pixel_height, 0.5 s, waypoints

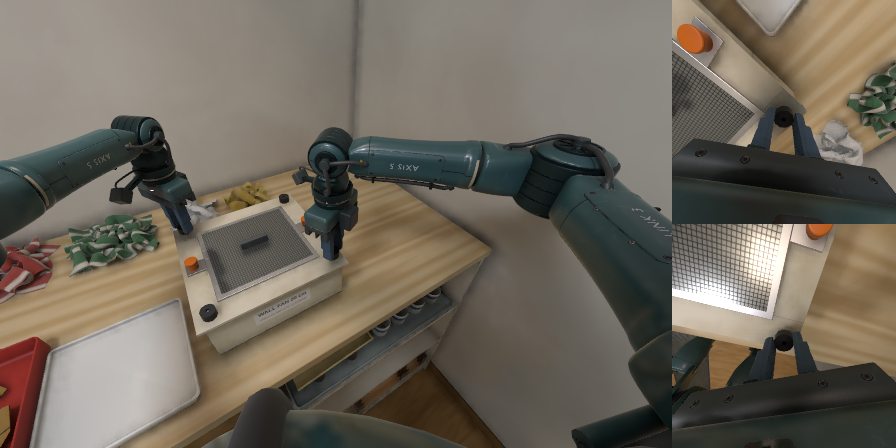R -6 389 381, 0 100 0, 51 0 86, 25. L -350 393 461, -1 100 0, -89 -1 46, 26. Base. Camera 533, 0 65 76, 100 0 0

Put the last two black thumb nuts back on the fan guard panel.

R332250139500500500475 L181223139500500500474 B500500500
